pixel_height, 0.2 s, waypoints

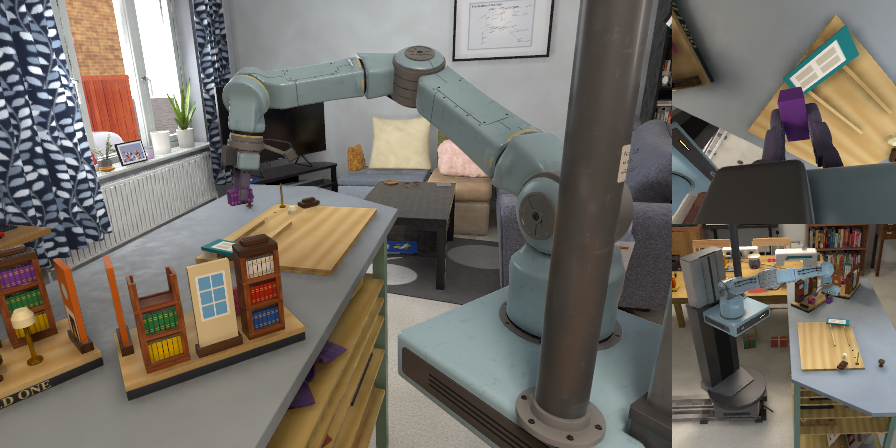R -198 226 890, -17 98 -6, -53 -4 85, 22. Camera 393, -1 32 95, 100 4 0

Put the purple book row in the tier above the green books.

R232195178502495502497
